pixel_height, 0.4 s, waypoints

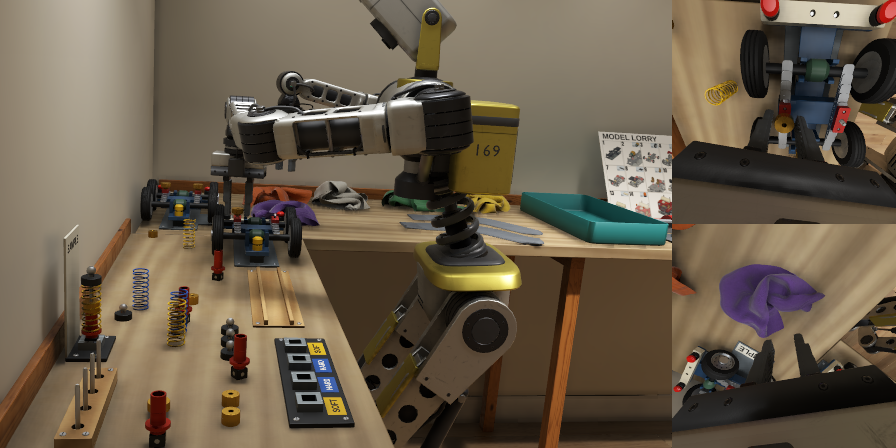R -115 233 1787, 0 100 0, 85 0 -53, 29. L -191 292 1462, 0 100 -1, 100 0 -2, 31. Base. Camera 384, 1 21 98, 100 -7 0

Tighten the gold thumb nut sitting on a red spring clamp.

R284165151500500499500 L236209093500563500472 B500500500
